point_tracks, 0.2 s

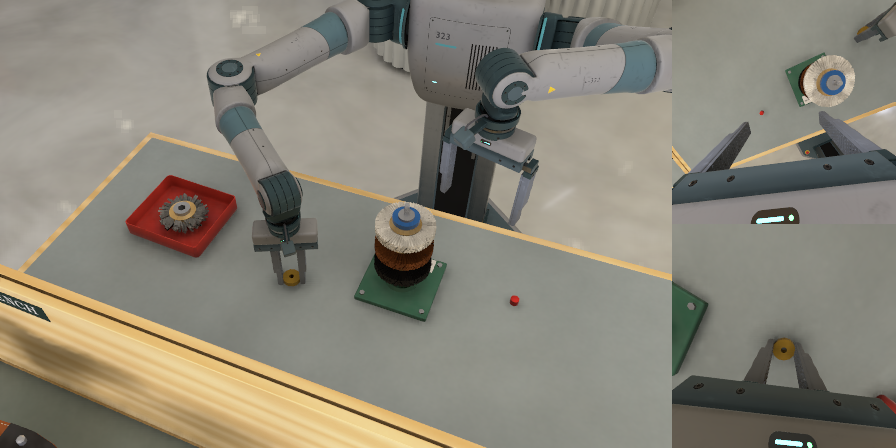R -97 117 1344, 3 67 74, -100 4 0, 36. L 259 -43 1106, 3 67 74, -79 -44 43, 128. Base. Camera 1082, -3 -67 -74
0: (285.6, 240.6, 1.255)
1: (303.5, 275.6, 1.344)
2: (277.8, 276.8, 1.344)
10: (489.1, 148.4, 1.017)
11: (443.2, 182.2, 1.137)
12: (516.1, 217.0, 1.074)
base: (0.000, 0.000, 0.000)

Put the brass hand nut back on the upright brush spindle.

0: (285.6, 240.7, 1.255)
1: (301.2, 275.8, 1.344)
2: (280.1, 276.7, 1.344)
10: (513.5, 151.8, 1.009)
11: (465.1, 185.5, 1.130)
12: (539.9, 220.5, 1.066)
